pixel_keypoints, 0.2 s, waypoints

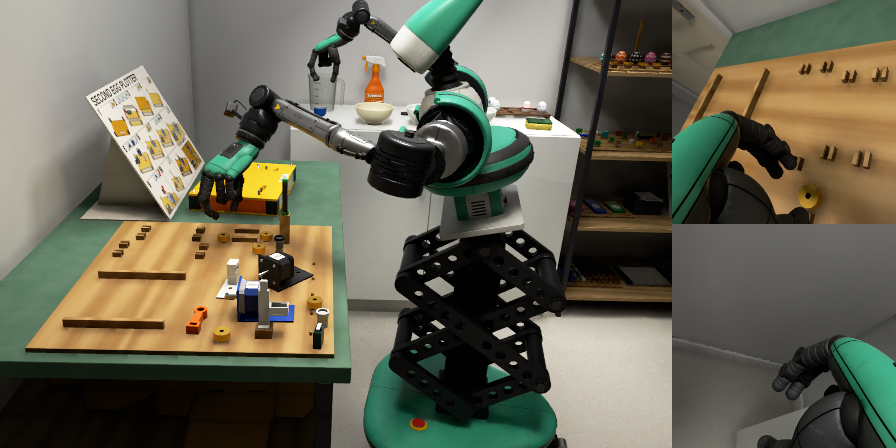R -35 -449 1946, -3 92 38, -92 -17 35, 40, tips 15 19 125, 23 74 126, 6 74 125, -10 40 66, -22 39 60. L -221 -30 1246, -4 92 39, 71 -25 66, 34, tips 15 -22 124, 24 -71 125, 6 -71 125, -10 -40 66, -21 -39 60. Base. Camera 1378, 3 -92 -38

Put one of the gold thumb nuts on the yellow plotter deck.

R489220500496282501480279499t500500500i500500500m500500500r499500500l500500500 L384399497399482498374492494t500500500i500500500m500500500r500499500l500500499 B500501500
